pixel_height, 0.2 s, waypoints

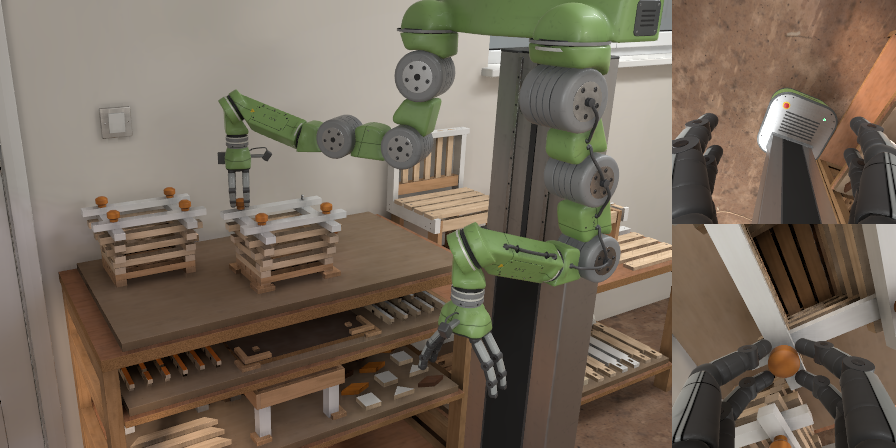R -258 542 1761, 1 100 0, 13 0 -99, 23, tips 18 -19 146, 18 19 147, -18 19 146, -18 -19 146. L 242 681 1114, 0 100 0, -77 0 63, 126, tips 18 74 147, 18 -74 147, -18 -74 147, -18 74 147. Base. Camera 770, 0 33 95, 100 -1 0

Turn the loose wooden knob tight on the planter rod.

R239199228500446500499t500500500i500500500m500500500r500500500 L461372089500501500500 B500500500
